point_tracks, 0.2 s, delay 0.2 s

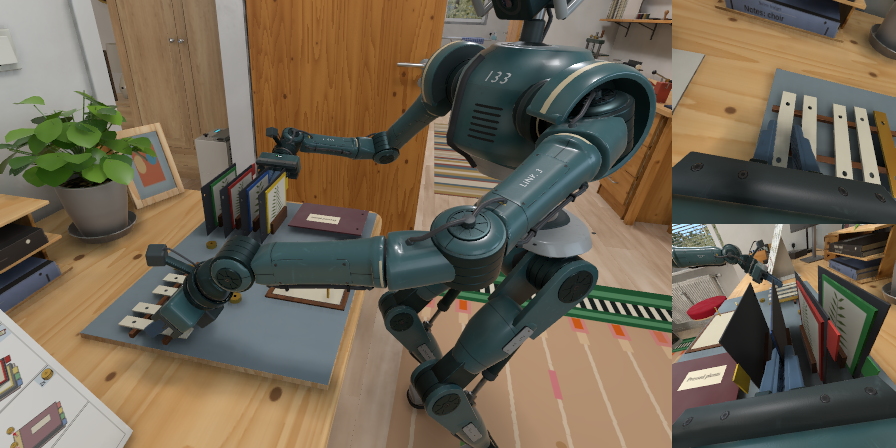R -177 -89 992, -22 74 -63, -97 -14 17, 4. L -286 160 624, -73 51 46, 22 -46 86, 21. Base. Camera 1255, 3 -88 -48
0: (280.7, 159.0, 1.068)
1: (270.8, 189.2, 0.990)
2: (261.9, 188.0, 0.994)
10: (200.8, 290.0, 0.568)
11: (166.2, 313.2, 0.641)
12: (150.7, 330.4, 0.606)
base: (0.000, 0.000, 0.000)

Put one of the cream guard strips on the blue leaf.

0: (280.4, 154.2, 1.061)
1: (269.8, 184.2, 0.983)
2: (262.4, 183.3, 0.987)
10: (208.0, 270.3, 0.553)
11: (168.0, 300.4, 0.617)
12: (160.3, 308.6, 0.600)
